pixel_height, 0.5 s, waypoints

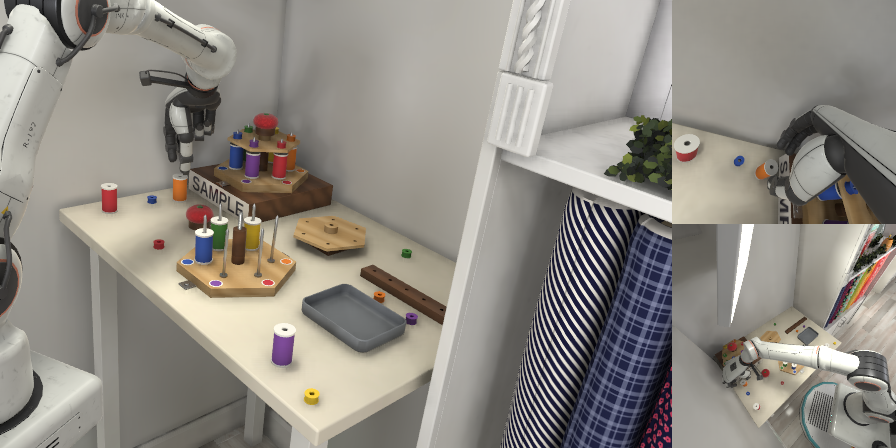R -278 492 1359, 1 100 0, -39 0 92, 52, tips 21 30 177, 34 103 178, 9 103 178, -14 57 94, -31 56 85. Camera 587, 5 41 91, 99 -12 0

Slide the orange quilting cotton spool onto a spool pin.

R179164082500500500490t500506500i500496500m500495500r500500500l500500500
